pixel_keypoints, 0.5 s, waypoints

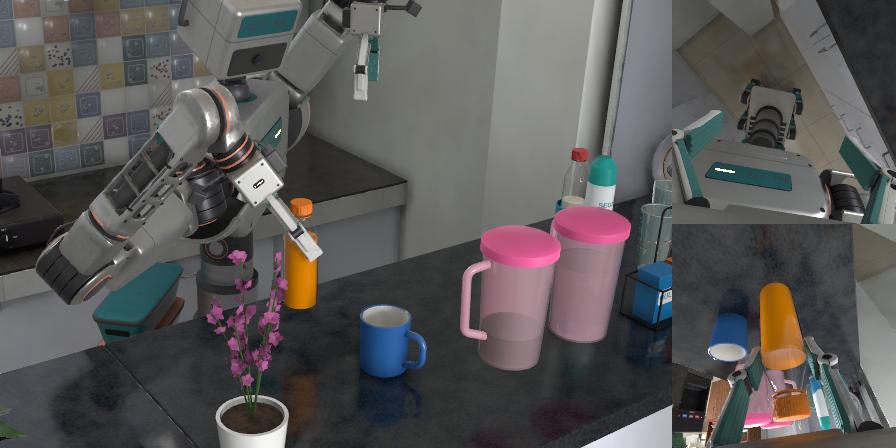R -51 26 1531, 52 69 50, -33 -38 87, 53. L 61 -269 1957, -2 92 39, -18 38 -91, 144. Camera 793, 3 -92 -39

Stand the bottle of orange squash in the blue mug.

R479413456528515452517489453 L531211500
